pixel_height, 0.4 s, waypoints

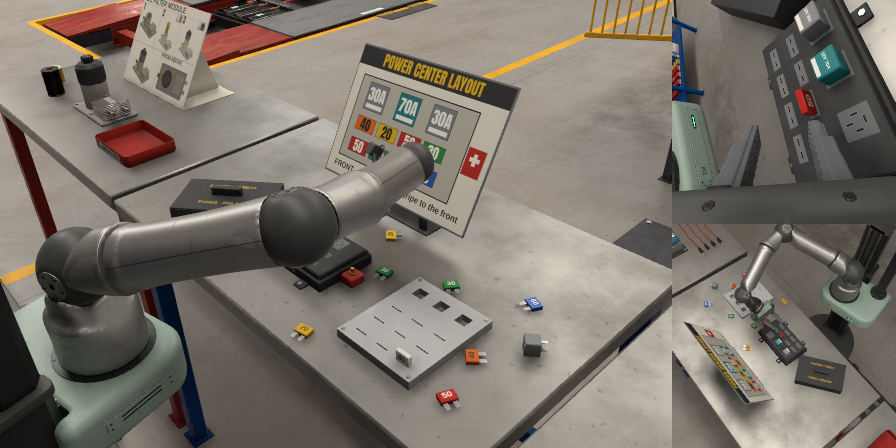R -58 663 1034, -71 65 26, 70 62 36, 41. Base. Camera 767, -3 54 84, 100 5 0

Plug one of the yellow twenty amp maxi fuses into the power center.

R320252093424509503500
